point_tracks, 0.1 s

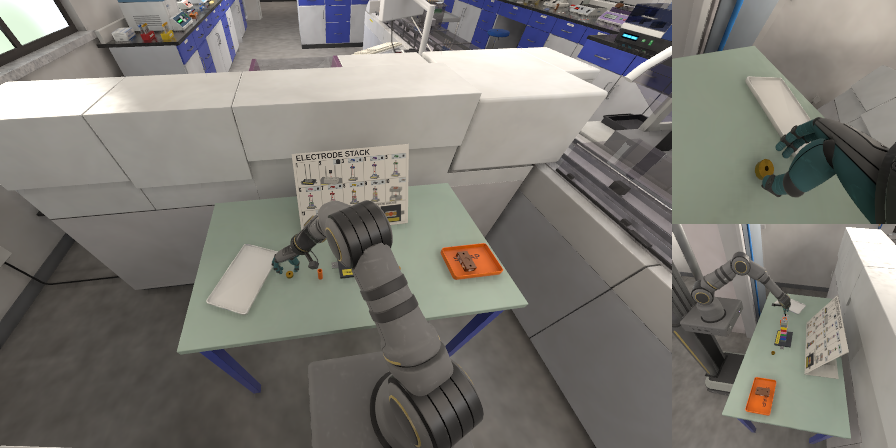R -156 148 837, 0 67 74, -100 -1 1, 34, tips 12 15 105, 20 62 105, 5 62 106. Base. Head -8 48. Camera 762, 0 -67 -74
0: (281.2, 246.3, 0.748)
1: (295.3, 268.7, 0.837)
2: (278.6, 268.5, 0.837)
3: (0.012, 0.015, 0.105)
4: (0.020, 0.062, 0.105)
5: (0.005, 0.062, 0.106)
base: (0.000, 0.000, 0.000)
head: (-0.138, 0.838)

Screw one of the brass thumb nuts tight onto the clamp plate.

0: (281.7, 247.1, 0.751)
1: (295.7, 269.4, 0.839)
2: (279.1, 269.2, 0.840)
